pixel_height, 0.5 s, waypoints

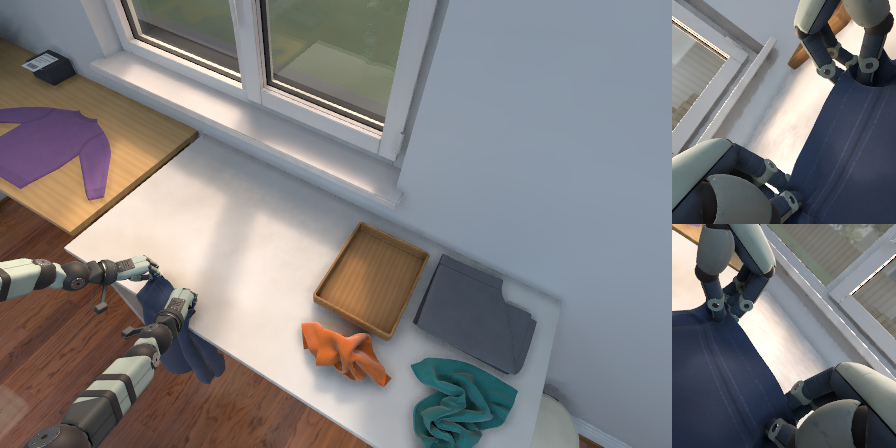R -343 991 452, -3 95 32, 15 -32 94, 0, tips 15 43 100, 19 50 106, 7 47 105, -11 42 102. L -444 986 527, 22 95 22, -79 31 -53, 0, tips 16 -45 100, 19 -50 107, 3 -39 102, -11 -39 102. Base. Camera 1028, 5 80 60, 100 -7 0

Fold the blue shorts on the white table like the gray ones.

R184303038t504527479i497473485m497487493r500500500 L153276042500500500501t504471477i497531484m501506496r500500500 B500500500
